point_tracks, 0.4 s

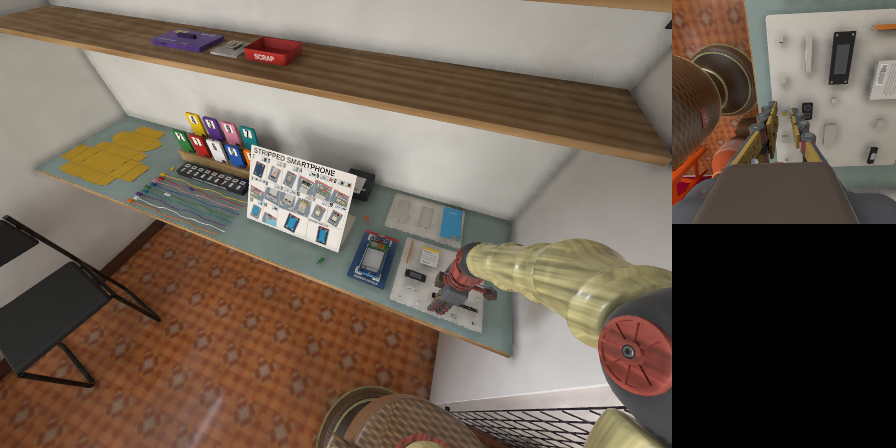R 316 250 774, 0 61 79, 38 -73 56, 20. Camera 1614, 0 -61 -79
0: (450.4, 287.6, 0.679)
1: (435.2, 309.0, 0.763)
2: (437.1, 297.2, 0.785)

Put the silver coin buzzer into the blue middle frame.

0: (448.3, 289.6, 0.689)
1: (433.6, 310.2, 0.774)
2: (435.5, 298.6, 0.796)
